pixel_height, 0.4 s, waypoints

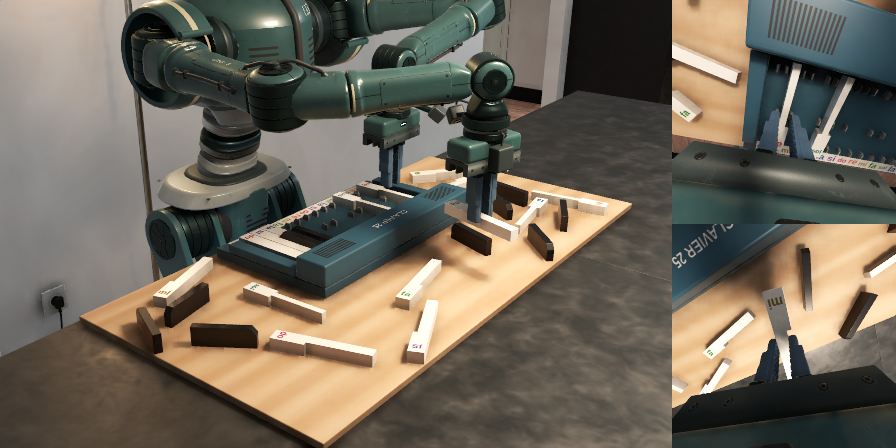R 216 480 1158, 0 100 -1, 80 0 59, 15. L 95 514 1401, -1 100 0, -63 0 -78, 15. Base. Camera 587, 0 40 92, 100 1 0

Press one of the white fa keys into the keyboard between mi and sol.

R452198107501493501485 L404158096501475500520 B500500500
